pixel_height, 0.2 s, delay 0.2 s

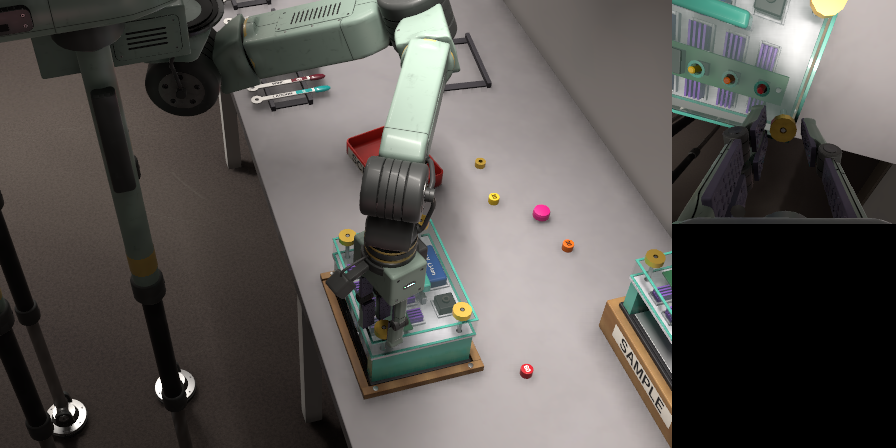R 67 1008 770, 0 100 0, 54 0 -84, 33. Base. Camera 1135, 0 73 68, 100 0 0

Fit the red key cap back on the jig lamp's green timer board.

R398305161500488500497 B500500500
